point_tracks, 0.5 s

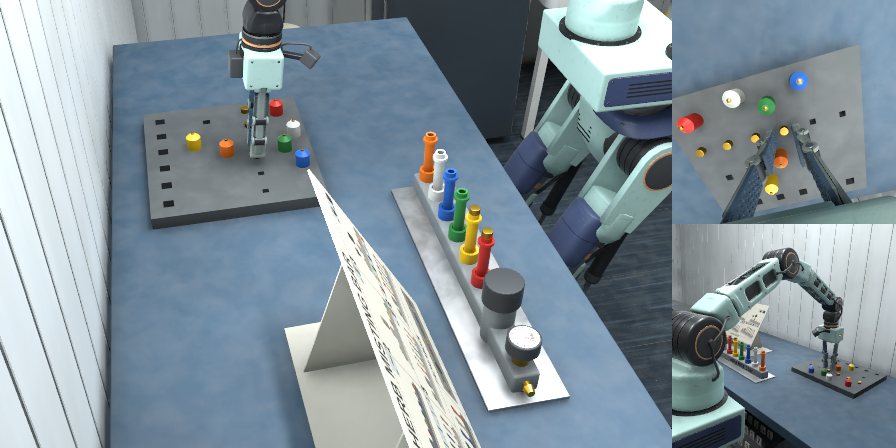R -138 -145 1433, -10 79 60, 21 61 -76, 28. Base. Camera 834, -1 -78 -62
0: (258.7, 77.2, 1.361)
1: (253.6, 132.1, 1.451)
2: (257.4, 146.8, 1.415)
base: (0.000, 0.000, 0.000)

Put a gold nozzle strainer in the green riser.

0: (258.5, 82.9, 1.366)
1: (254.1, 139.9, 1.450)
2: (256.5, 149.4, 1.427)
